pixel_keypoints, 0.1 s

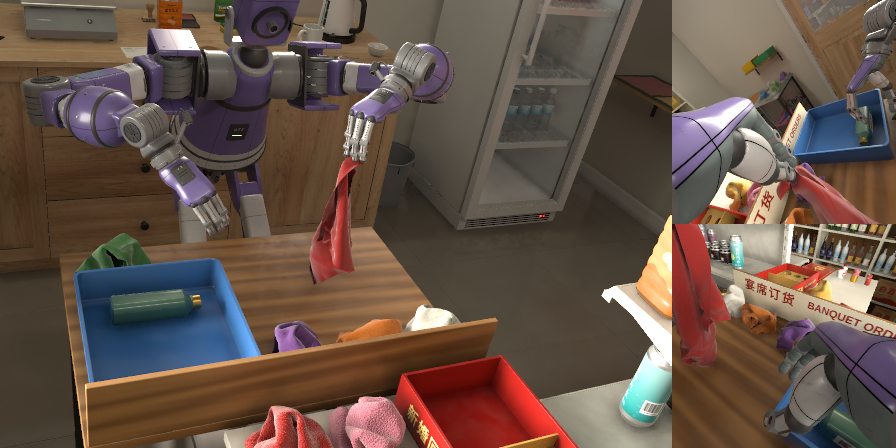R -246 -18 1398, 21 65 73, 62 49 -61, 48, tips 15 16 124, 21 79 126, 4 78 126, -12 80 122. L 32 -141 1362, -32 91 28, 50 -9 86, 0, tips 13 -41 125, 21 -51 126, 3 -48 126, -12 -47 121. Base. Camera 927, 16 -84 -52

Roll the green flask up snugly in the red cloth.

R357422491375468493391489497t500505500i500496499m500498500r500497500 L538293495517380495512379495t503482494i499511496m502505497r500499500 B500500500
